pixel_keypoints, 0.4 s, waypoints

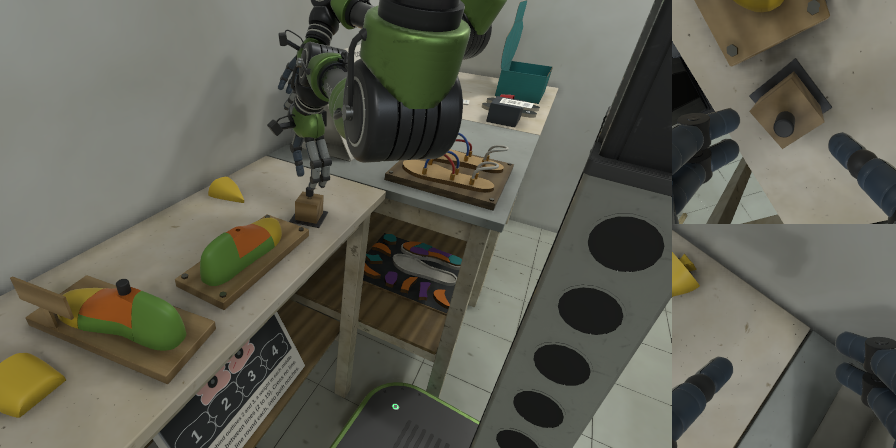R -122 -325 1034, -54 65 54, -15 -71 69, 70, tips 0 -44 146, 12 43 147, -12 43 147. L -58 -103 875, 0 89 46, -51 -40 76, 61, tips 0 40 145, 12 -38 146, -12 -38 146. Base. Camera 1312, 5 -84 -54

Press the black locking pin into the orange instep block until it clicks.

R475244500452320498450292503t500500500i500500500m500501500 L470348506466425498479440514t500488500i500512500m500512500 B500500500
